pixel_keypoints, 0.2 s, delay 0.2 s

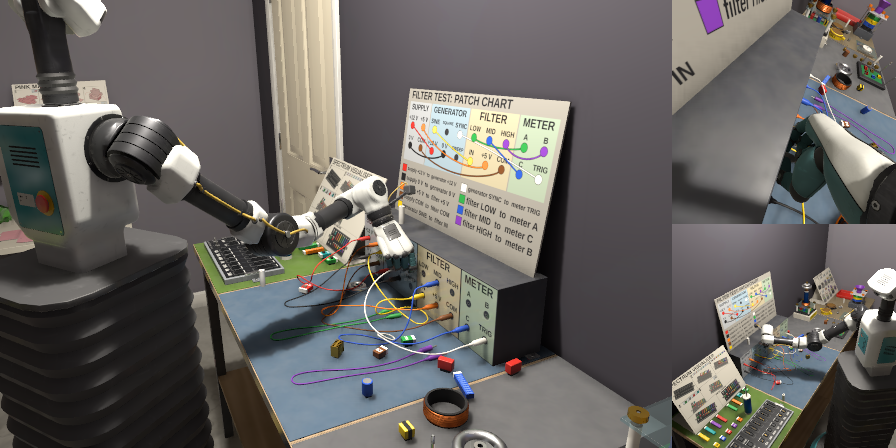R 183 119 1324, 22 81 54, 37 44 -82, 0, tips 14 36 105, 19 56 108, 7 45 63, -10 44 56, -22 42 51. Base. Camera 637, -3 -95 -32

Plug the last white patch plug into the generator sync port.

R562511499566562502571571497t499494500i499505500m500500500r500500500l500501499 B500500500
